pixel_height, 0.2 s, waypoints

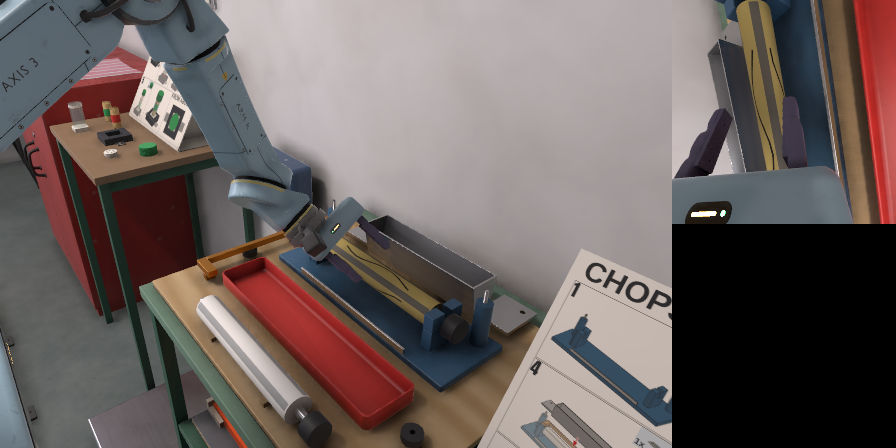R 33 443 645, 74 63 -24, -65 58 -49, 55. Base. Camera 533, 0 49 87, 100 -1 0

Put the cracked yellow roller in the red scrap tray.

R362279070499499500500 B500501500
